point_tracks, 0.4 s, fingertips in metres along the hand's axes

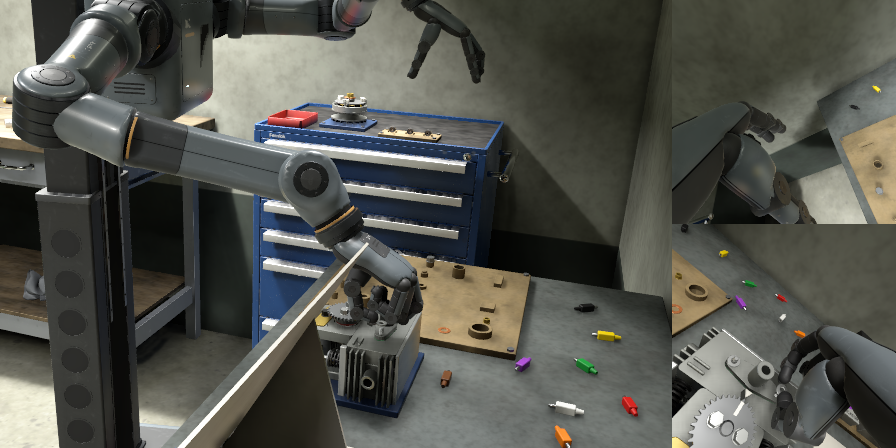R 62 135 968, -4 94 32, 96 12 -23, 2, tips 17 32 107, 25 57 109, 6 45 64, -13 42 57. L 204 -283 1373, -4 95 32, -99 -7 7, 96, tips 17 13 122, 29 -106 123, 6 -107 125, -18 -107 121. Base. Camera 522, 4 -95 -32
0: (387.9, 239.8, 0.929)
1: (373.8, 323.3, 0.971)
2: (390.1, 325.9, 0.966)
3 thumb: (0.017, 0.032, 0.107)
4 index: (0.025, 0.057, 0.109)
5 middle: (0.006, 0.045, 0.064)
6 ring: (-0.013, 0.042, 0.057)
10: (449.7, 6.3, 1.335)
11: (412.7, 71.0, 1.377)
12: (474.7, 74.5, 1.369)
13 thumb: (0.017, 0.013, 0.122)
14 index: (0.029, -0.106, 0.123)
15 middle: (0.006, -0.107, 0.125)
16 ring: (-0.018, -0.107, 0.121)
base: (0.000, 0.000, 0.000)

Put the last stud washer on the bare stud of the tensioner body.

0: (387.4, 243.1, 0.930)
1: (373.8, 326.4, 0.972)
2: (389.0, 328.9, 0.967)
3 thumb: (0.018, 0.040, 0.104)
4 index: (0.024, 0.049, 0.105)
6 ring: (-0.013, 0.041, 0.057)
10: (449.6, 6.2, 1.335)
11: (412.7, 70.9, 1.377)
12: (474.7, 74.4, 1.369)
base: (0.000, 0.000, -0.001)
